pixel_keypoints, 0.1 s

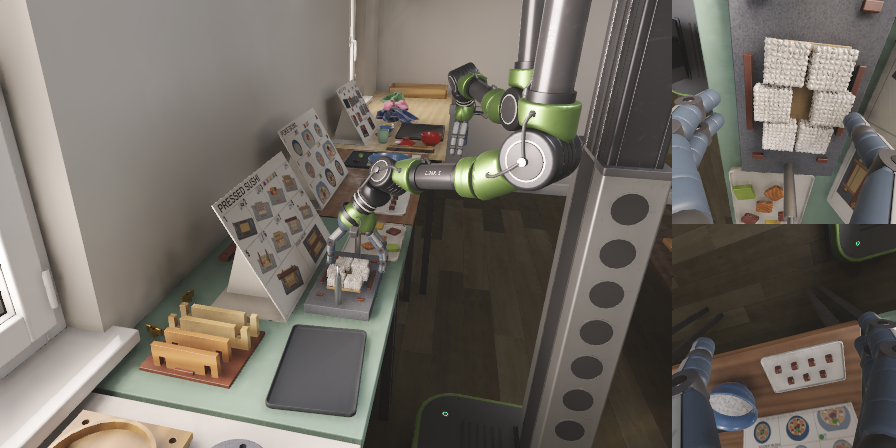R 407 -254 1586, 0 91 41, -41 37 -83, 126, tips 0 -75 146, 12 74 147, -12 74 147. L 49 92 1172, -1 91 41, -97 -10 21, 112, tips 0 65 145, 12 -64 146, -12 -63 146. Base. Camera 1428, 0 -91 -41

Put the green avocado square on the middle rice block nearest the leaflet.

R626328500627375500618391500t500500500i500500500m500500500 L518487501492550500542560502t500500500i500500500m500500500 B500500500
